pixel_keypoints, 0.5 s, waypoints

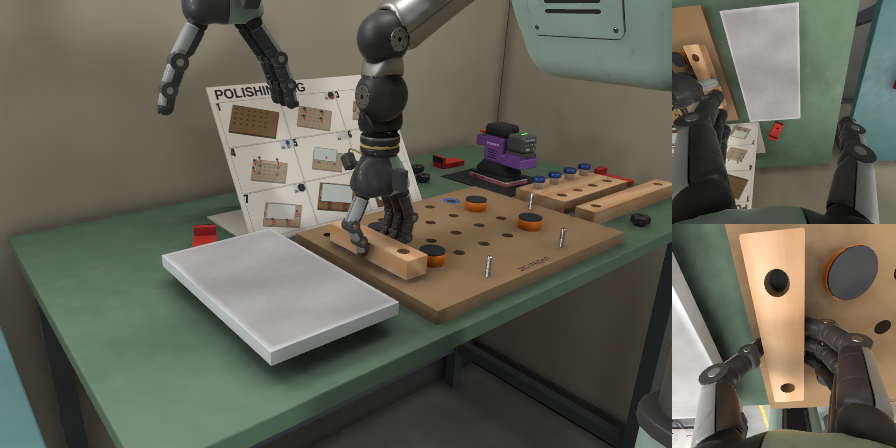R 65 30 914, -1 93 36, 80 -21 56, 37, tips 0 -28 144, 23 26 147, 0 27 146, -23 27 146. L -132 -155 698, 0 94 35, -89 16 -44, 126, tips 0 76 145, 23 -74 147, 0 -74 147, -23 -74 147. Base. Camera 405, 0 -93 -36

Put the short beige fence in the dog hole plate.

R542424503530536508549527498t500527491i500484496m500485496r500484496 L385153501 B500500500
